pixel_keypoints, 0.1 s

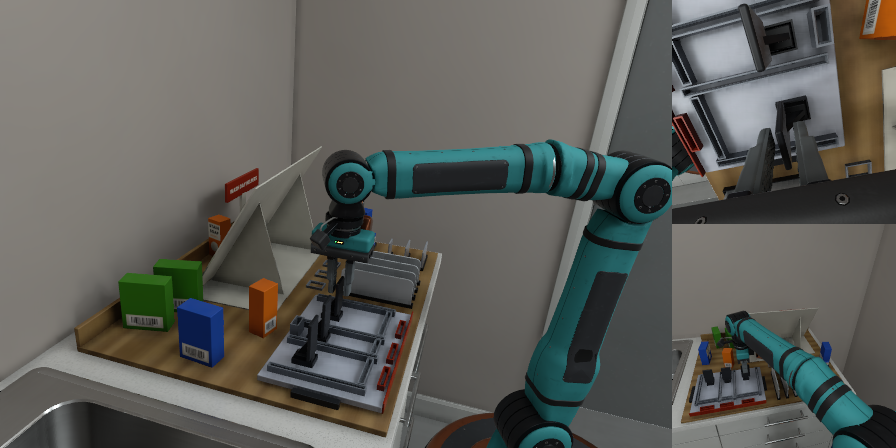R 7 123 957, -6 92 38, -95 -16 25, 20. Base. Camera 554, 6 -93 -36

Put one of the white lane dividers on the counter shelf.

R507500496514588496493582496 B500500500
